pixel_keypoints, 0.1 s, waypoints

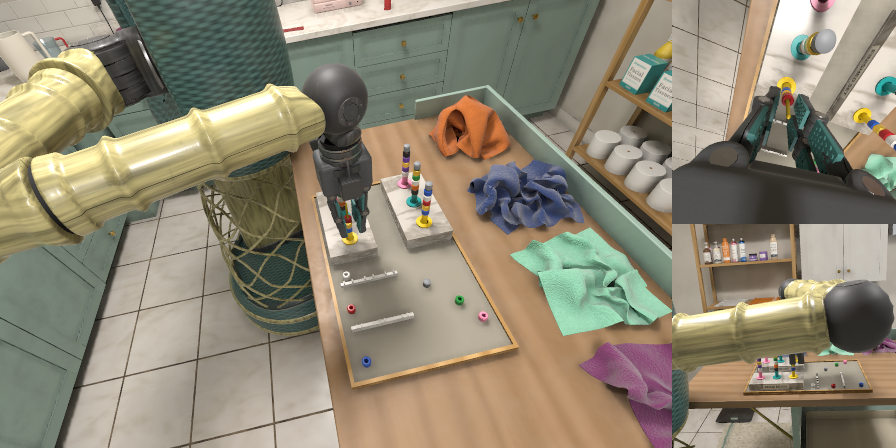R 24 -9 607, 11 66 74, 96 -27 9, 21. Camera 1383, -11 -66 -75

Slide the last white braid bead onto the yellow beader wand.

R505407485500491488523482487
